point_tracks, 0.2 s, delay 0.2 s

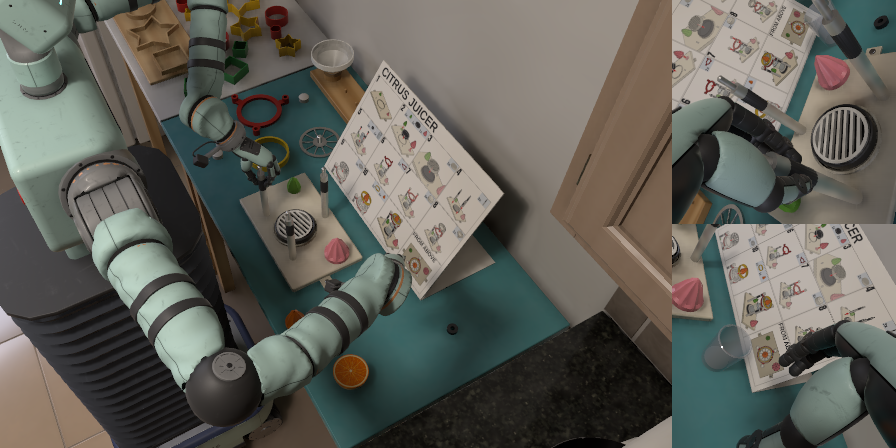R 89 115 1163, 0 59 81, 35 -76 55, 65, tips 12 0 104, 17 78 106, 4 78 105. L -157 -90 1388, 0 59 81, -100 -7 5, 8, tips 14 -28 104, 17 -50 105, 3 -48 104. Base. Camera 1999, -1 -59 -81
0: (389.9, 250.3, 1.065)
1: (377.7, 308.1, 1.139)
2: (392.8, 268.7, 1.186)
3: (0.012, 0.000, 0.104)
4: (0.017, 0.078, 0.106)
5: (0.004, 0.078, 0.105)
10: (255.0, 140.7, 1.291)
11: (254.0, 179.6, 1.389)
12: (267.2, 180.5, 1.387)
13: (0.014, -0.028, 0.104)
14: (0.017, -0.050, 0.105)
15: (0.003, -0.048, 0.104)
base: (0.000, 0.000, 0.000)

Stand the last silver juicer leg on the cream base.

0: (389.9, 250.2, 1.066)
1: (377.7, 308.0, 1.139)
2: (392.8, 268.7, 1.186)
3: (0.013, 0.000, 0.104)
5: (0.004, 0.079, 0.106)
10: (254.4, 140.8, 1.292)
11: (258.0, 177.3, 1.393)
12: (262.8, 183.3, 1.383)
13: (0.015, -0.042, 0.099)
14: (0.017, -0.040, 0.102)
15: (0.004, -0.045, 0.103)
